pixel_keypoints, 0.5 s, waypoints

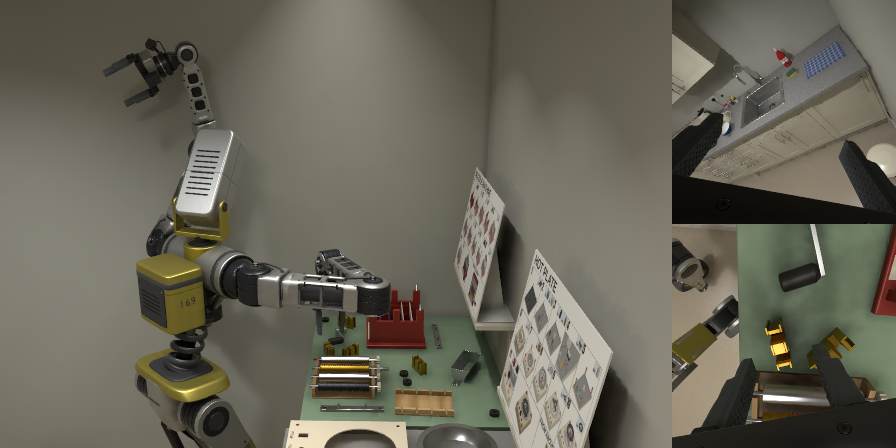R -15 302 1985, 1 96 29, 97 -8 25, 54. L -599 -377 1904, -88 47 -6, 22 53 82, 110. Base. Camera 1806, -1 -96 -29

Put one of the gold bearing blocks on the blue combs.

R491601499479661498504656499 L322266500 B500500500
